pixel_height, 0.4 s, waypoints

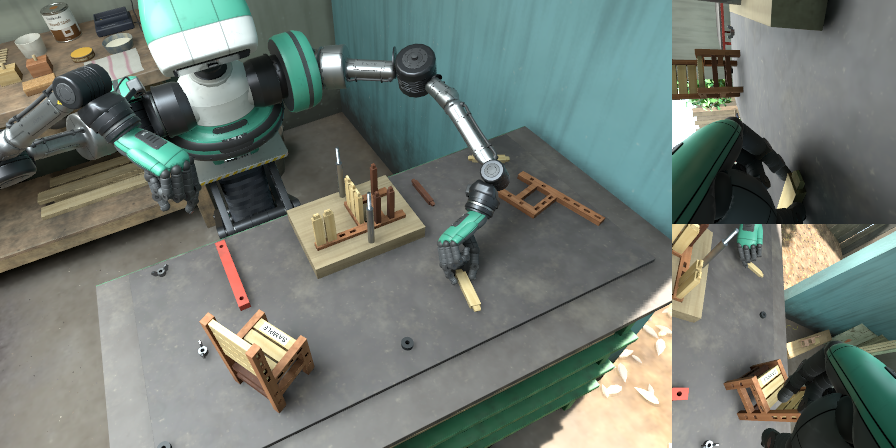R -316 523 542, -9 95 -29, 98 4 -17, 16, tips 15 25 125, 15 68 125, 7 43 74, -9 40 66, -21 39 60. L 194 818 572, 14 71 -69, 98 -1 19, 13, tips 15 -27 124, 15 -66 126, 6 -43 74, -10 -40 66, -21 -39 60. Base. Camera 843, -7 74 67, 100 9 0

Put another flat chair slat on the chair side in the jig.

R215197309532549507499t500500500i500500500m500500500l500500500 L461276024500500500487t500495500i501508498m500500500r500500499l500500500 B500500500
